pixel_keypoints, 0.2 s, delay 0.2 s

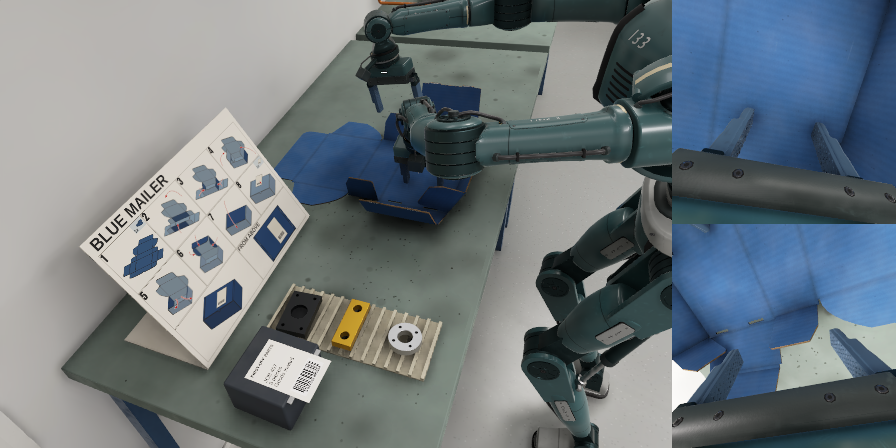R 160 -297 1310, 31 75 58, -81 -12 58, 106. L 204 -103 1212, 19 58 79, 91 20 -36, 70. Base. Camera 773, -11 -74 -67

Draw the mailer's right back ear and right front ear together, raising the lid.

R553281516588341520543346512 L582388509604446508567436508
